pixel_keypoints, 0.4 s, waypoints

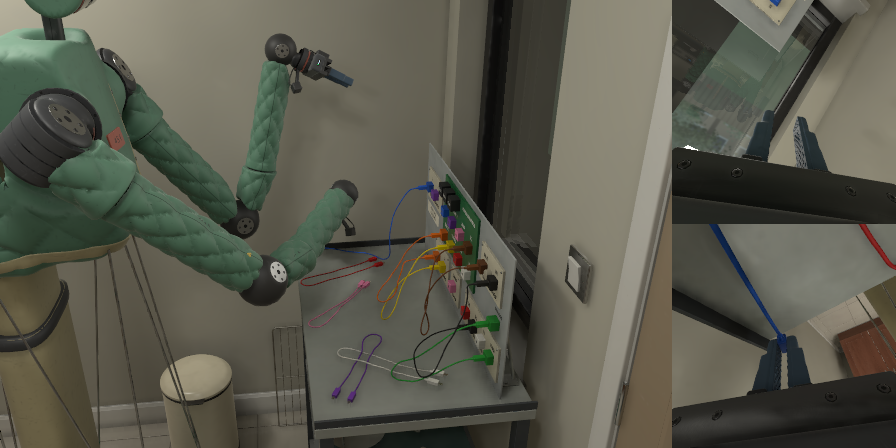R -82 59 2018, -50 69 53, -32 42 -85, 9. L 31 -405 1877, 88 36 30, -29 -8 95, 24. Base. Camera 983, -2 -90 -44

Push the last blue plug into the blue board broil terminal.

R491453467472494467469496471 L472260500 B501500500
